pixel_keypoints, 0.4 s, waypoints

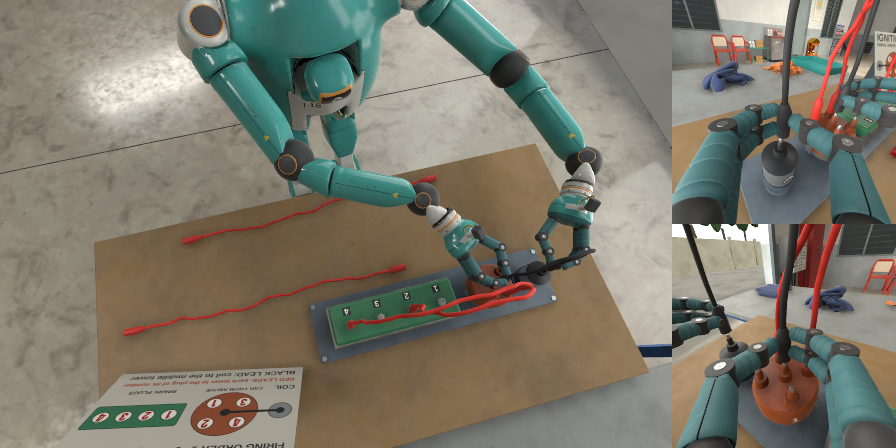R 354 111 801, 71 70 -4, -69 68 -26, 9, tips 0 -14 144, 12 13 147, -12 11 146. L 480 80 811, -34 93 -14, -94 -33 9, 8, tips 0 13 144, 12 -13 147, -12 -12 146. Base. Camera 951, 1 -34 -94

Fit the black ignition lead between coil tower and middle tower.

R620522525662574525656584528t500526486i500475487m500479490 L726483525708555526717560527t500465477i500534480m500528484 B500500500
